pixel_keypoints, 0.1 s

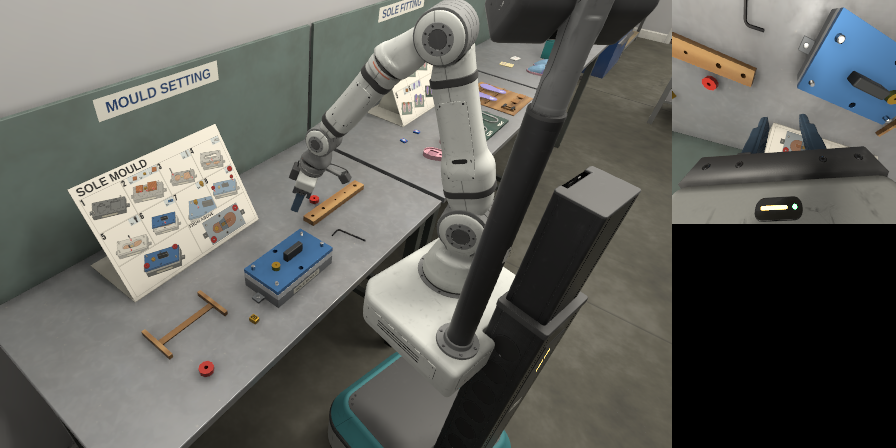R -103 -63 1230, -33 62 71, -18 69 -70, 43. Base. Camera 885, 6 -76 -64

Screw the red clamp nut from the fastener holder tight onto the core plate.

R479405543470438544464463542 B500500500
